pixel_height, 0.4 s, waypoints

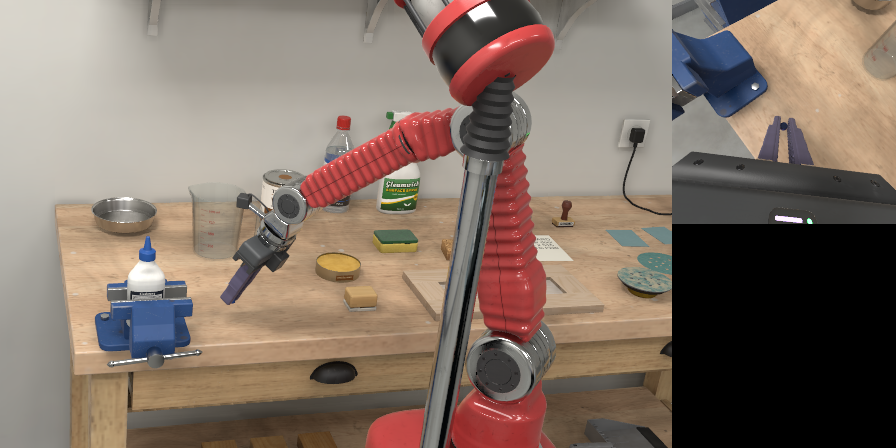R -107 939 1797, -42 88 24, 49 0 87, 14. Camera 999, 4 39 92, 99 -11 0

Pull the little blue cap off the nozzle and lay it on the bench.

R232310021500500500486
